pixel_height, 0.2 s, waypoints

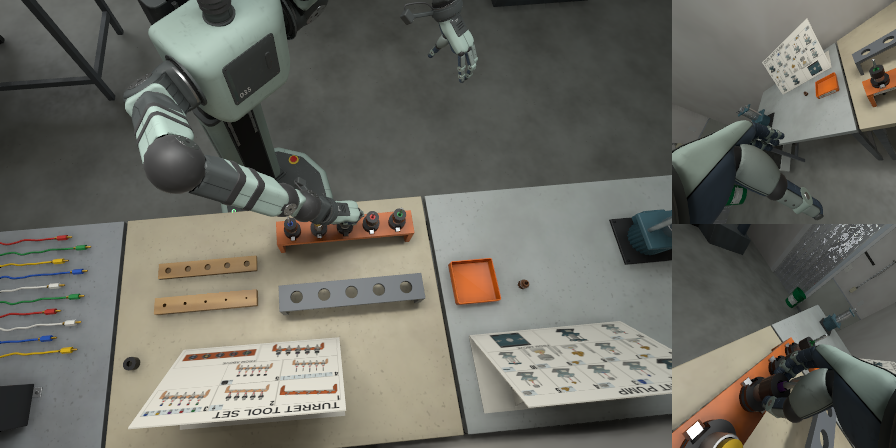R 20 940 352, -1 100 0, 97 0 24, 27, tips 12 19 104, 20 58 105, 5 60 106, -8 34 50. L 263 733 664, 0 100 0, -71 0 71, 81, tips 13 10 103, 18 -89 104, 3 -89 105, -11 -90 102. Base. Camera 1087, 0 94 34, 100 0 0

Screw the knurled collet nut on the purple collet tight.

R344218147500547500485t502515496i499495499m500490497r500500498 L446065354500500500500 B500500500
